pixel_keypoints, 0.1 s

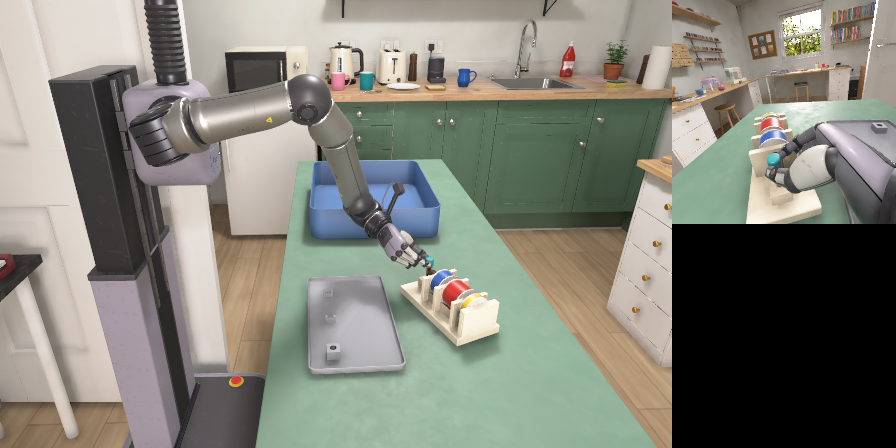R 192 78 1002, 83 54 13, -12 40 -91, 5, tips 13 28 104, 13 53 105, 6 38 53, -8 36 46. Base. Camera 583, -1 -90 -43

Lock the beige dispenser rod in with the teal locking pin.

R543509501588551498589557504t500499500i500501500m500500501r500500500 B500500500
